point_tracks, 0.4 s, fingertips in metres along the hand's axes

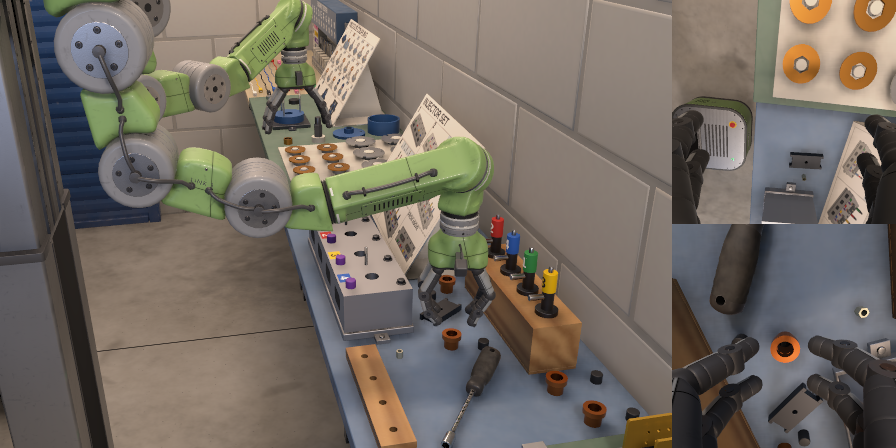R 193 144 1181, 2 91 41, -100 -2 7, 39, tips 18 -27 147, 18 28 146, -18 28 147, -18 -28 147. L -93 -241 1737, 2 91 41, 96 -13 24, 126, tips 18 74 147, 18 -74 147, -18 -74 147, -18 74 147. Base. Camera 682, -2 -91 -41
0: (456.9, 245.1, 1.132)
1: (471.3, 311.6, 1.179)
2: (434.7, 310.8, 1.183)
3 thumb: (0.018, -0.027, 0.147)
4 index: (0.018, 0.028, 0.146)
5 middle: (-0.018, 0.028, 0.147)
6 ring: (-0.018, -0.028, 0.147)
10: (293.9, 73.0, 1.689)
11: (325.5, 119.9, 1.755)
12: (266.3, 125.8, 1.720)
13 thumb: (0.018, 0.074, 0.147)
14 index: (0.018, -0.074, 0.147)
15 middle: (-0.018, -0.074, 0.147)
16 ring: (-0.018, 0.074, 0.147)
base: (0.000, 0.000, 0.000)

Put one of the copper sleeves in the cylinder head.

0: (455.0, 263.2, 1.147)
1: (463.0, 328.1, 1.195)
2: (439.6, 327.5, 1.197)
3 thumb: (0.018, -0.014, 0.147)
4 index: (0.018, 0.017, 0.146)
5 middle: (-0.018, 0.015, 0.147)
6 ring: (-0.018, -0.015, 0.147)
10: (294.0, 73.0, 1.689)
11: (325.6, 119.9, 1.755)
12: (266.4, 125.8, 1.720)
